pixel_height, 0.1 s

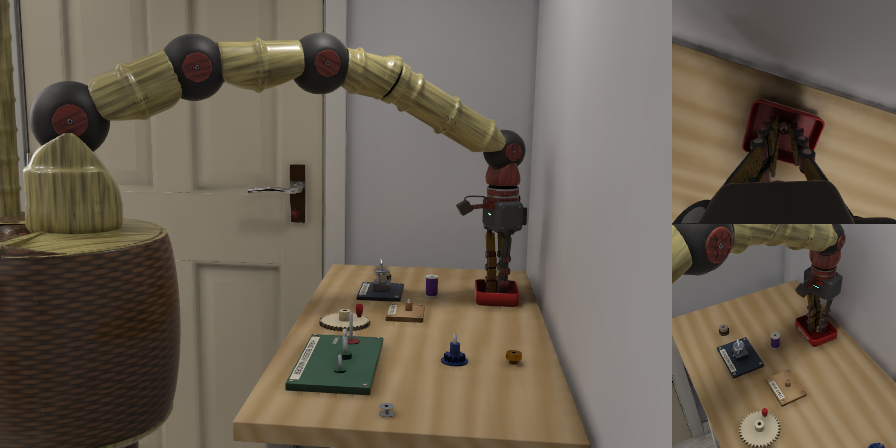R 336 425 1609, 1 100 0, 20 0 -98, 16. Base. Camera 453, 0 18 98, 100 0 0

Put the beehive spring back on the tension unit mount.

R499285029500500500494 B500500500
